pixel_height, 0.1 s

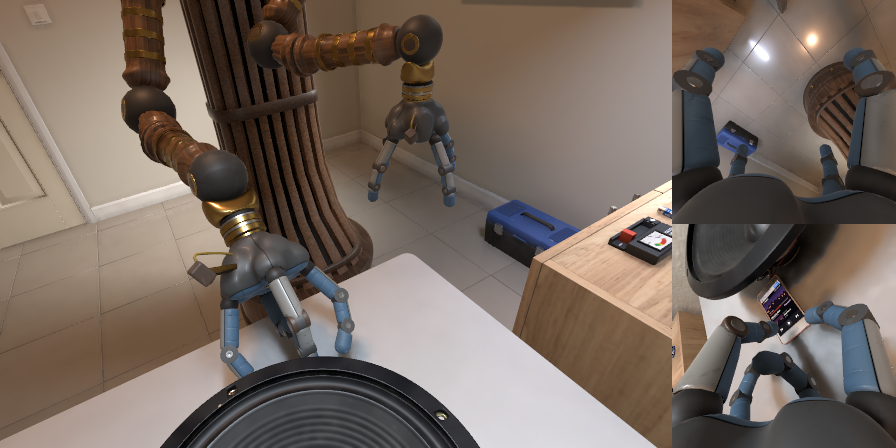R -74 414 296, 41 64 -65, -34 77 54, 0, tips 0 -25 179, 52 0 179, 0 -26 114, -52 0 179. L 142 399 740, 0 100 0, -87 0 -50, 195, tips 0 110 179, 110 0 179, 0 -110 179, -110 0 179. Camera 460, -5 56 82, 100 8 0

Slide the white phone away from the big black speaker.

R304366040t500500500i500500500m500500500r500500500 L413178060500500500500
